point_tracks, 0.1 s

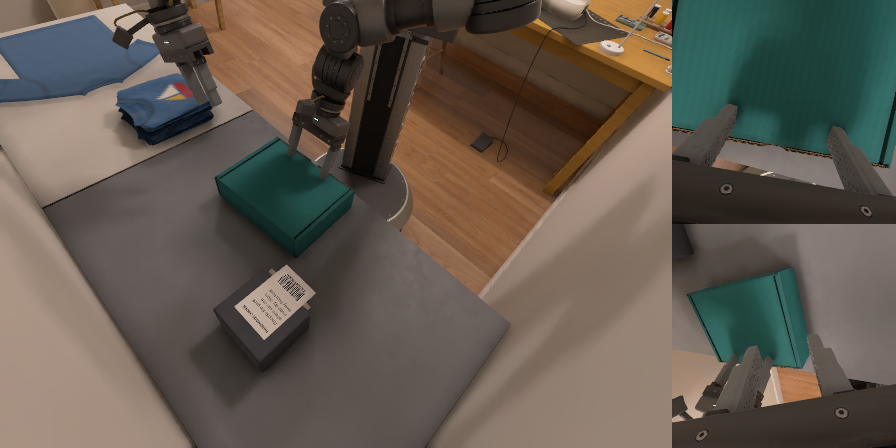R -249 -244 654, 23 75 61, -73 -28 62, 45. L -63 -140 755, -33 74 59, -76 -58 30, 88. Base. Camera 625, 10 -56 -82
0: (174.1, 28.3, 0.580)
1: (214.8, 97.9, 0.634)
2: (198.4, 96.1, 0.674)
10: (323.4, 110.2, 0.684)
11: (289.6, 148.1, 0.771)
12: (324.7, 173.2, 0.738)
base: (0.000, 0.000, 0.000)

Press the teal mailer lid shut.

0: (173.7, 28.5, 0.580)
1: (214.1, 97.9, 0.635)
2: (198.6, 96.3, 0.673)
10: (323.2, 112.0, 0.688)
11: (289.5, 149.4, 0.774)
12: (324.5, 174.6, 0.742)
